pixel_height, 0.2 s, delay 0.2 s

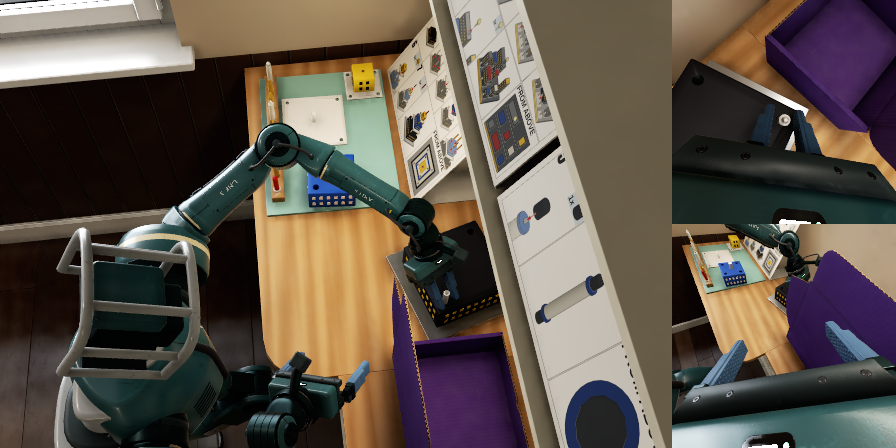R -27 1297 486, 41 56 72, 91 -33 -26, 110. L 207 1517 712, 34 83 -43, -79 1 -61, 28. Base. Camera 1623, -1 86 51, 100 1 0

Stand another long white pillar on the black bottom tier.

R330364326 L444288133500497501500 B500500500
